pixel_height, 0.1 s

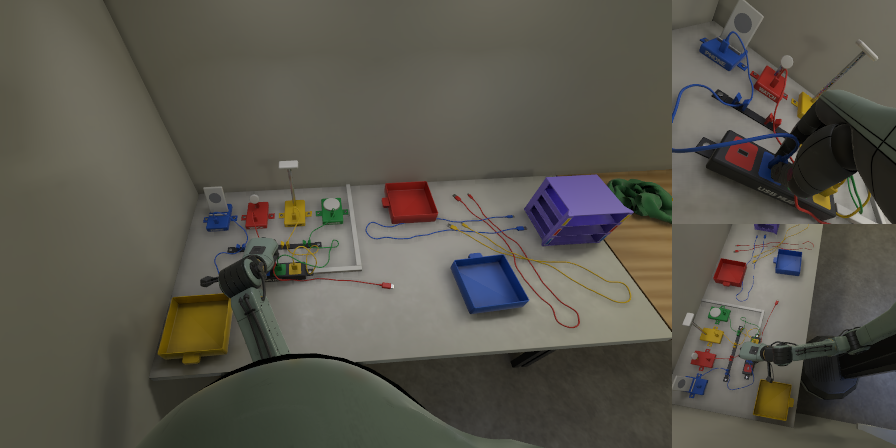R -212 797 475, 1 99 14, 4 -14 99, 0, tips 19 45 147, 22 66 151, 8 54 75, -14 52 67. Base. Head -17 51. Camera 848, 0 78 62, 100 0 0

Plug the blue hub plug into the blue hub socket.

R263268042499500499501t505532486i508464481m500500500r500500500 B500500500 E501500
